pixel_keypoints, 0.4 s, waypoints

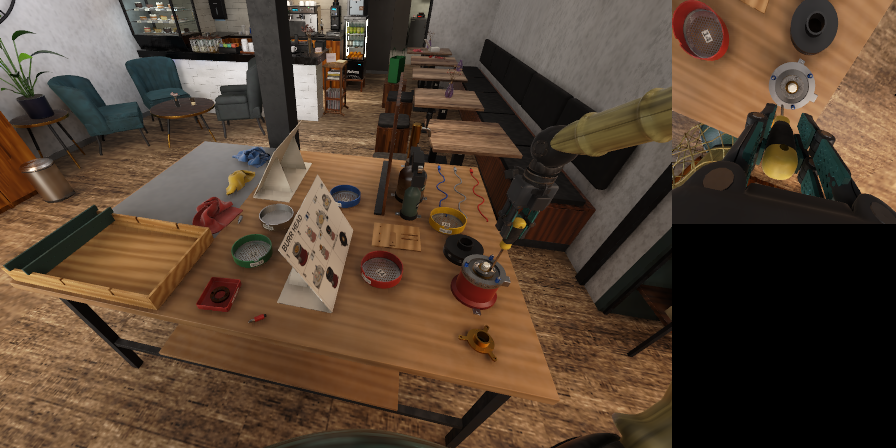R 470 10 749, 0 76 65, 100 3 -2, 31. Base. Head -16 40. Camera 818, 0 -77 -64

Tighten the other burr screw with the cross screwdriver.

R692447499668503499676503500 B500500500 E500500
